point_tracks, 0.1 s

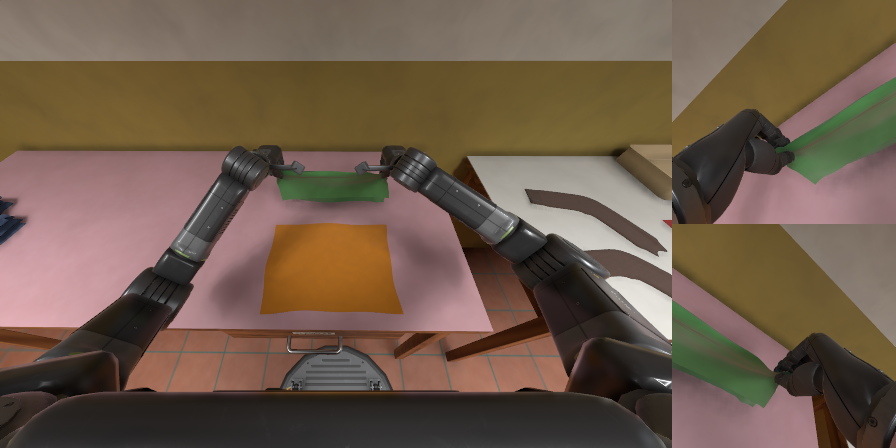R 146 -152 675, 1 30 96, 2 -96 30, 0, tips 16 42 125, 22 53 126, 2 47 124, -13 47 121, -28 49 109. L -169 -154 677, 0 30 95, 0 95 -30, 0, tips 16 -39 125, 22 -50 126, 5 -49 125, -13 -47 122, -27 -49 109. Base. Head 0 52. Camera 1410, 0 -60 -80
0: (392.8, 148.0, 0.560)
1: (383.6, 175.5, 0.672)
2: (383.3, 169.6, 0.678)
3: (0.016, 0.042, 0.125)
4: (0.022, 0.053, 0.126)
5: (0.002, 0.047, 0.124)
6: (-0.013, 0.047, 0.121)
7: (-0.028, 0.049, 0.109)
10: (267.8, 147.4, 0.563)
11: (279.0, 175.1, 0.674)
12: (279.5, 169.2, 0.680)
13: (0.016, -0.039, 0.125)
14: (0.022, -0.050, 0.126)
15: (0.005, -0.049, 0.125)
16: (-0.013, -0.047, 0.122)
17: (-0.027, -0.049, 0.109)
base: (0.000, 0.000, 0.000)
head: (0.000, 0.901)

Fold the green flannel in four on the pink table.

0: (392.1, 148.3, 0.559)
1: (383.1, 175.7, 0.670)
2: (382.8, 169.8, 0.676)
3: (0.020, 0.080, 0.103)
4: (0.018, 0.028, 0.114)
5: (0.005, 0.041, 0.119)
7: (-0.027, 0.050, 0.109)
10: (267.0, 147.5, 0.562)
11: (278.4, 175.2, 0.674)
12: (278.9, 169.3, 0.680)
13: (0.021, -0.078, 0.103)
14: (0.018, -0.028, 0.114)
15: (0.005, -0.040, 0.119)
base: (-0.009, 0.020, 0.000)
head: (0.002, 0.900)
